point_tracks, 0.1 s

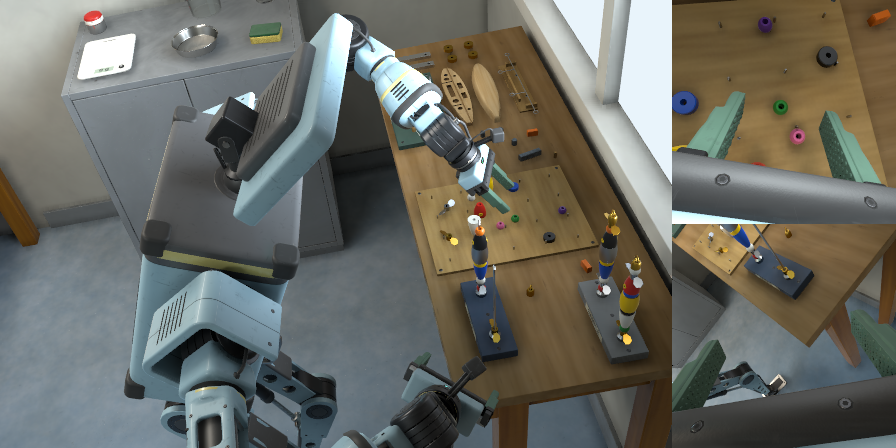R 195 247 1224, 37 -13 92, 85 45 -27, 110. L 370 -61 1681, 71 60 37, -26 71 -65, 66. Base. Camera 2126, -15 -70 -70
0: (439.2, 404.7, 1.113)
1: (421.5, 357.8, 1.241)
2: (494.4, 399.3, 1.206)
10: (468.7, 160.6, 1.637)
11: (502.0, 208.7, 1.653)
12: (506.6, 181.6, 1.709)
base: (0.000, 0.000, 0.000)

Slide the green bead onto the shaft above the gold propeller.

0: (439.1, 404.4, 1.113)
1: (421.4, 357.5, 1.242)
2: (494.2, 399.0, 1.206)
10: (471.8, 165.0, 1.642)
11: (505.1, 212.5, 1.659)
12: (509.4, 186.2, 1.713)
